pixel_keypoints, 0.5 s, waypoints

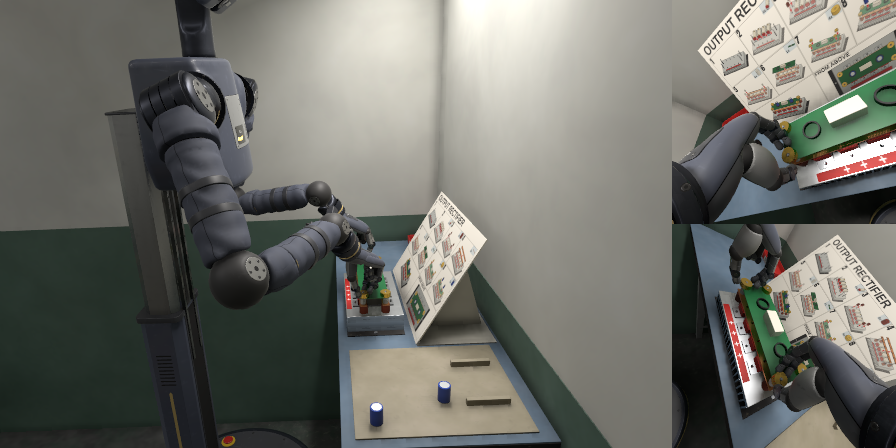R 67 166 1117, 4 95 32, 72 -25 65, 16, tips 14 31 124, 24 62 125, 6 63 125, -10 41 57, -22 41 51. L 64 94 1321, 4 95 32, -98 10 -16, 30, tips 15 -24 124, 24 -69 125, 6 -70 125, -10 -40 66, -22 -39 60. Base. Camera 1475, -4 -95 -32

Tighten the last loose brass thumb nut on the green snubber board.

R524531501522599505529596495t504521493i498490496m500488495r500502499l500500500 L520488499511547499531545500t500500500i500500500r500500499l500500500 B500500500
